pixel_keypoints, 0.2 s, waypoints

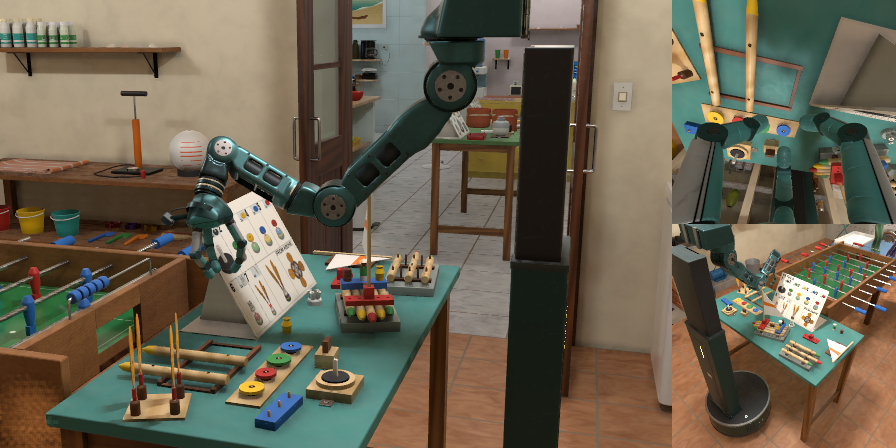R -245 93 1685, 17 97 16, 58 -23 78, 43, tips 0 -30 152, 26 15 152, -26 15 153. Base. Camera 668, -1 -97 -23

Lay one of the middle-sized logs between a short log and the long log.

R366546473360638475379621483t500499500i500500500m500500500 B500500501
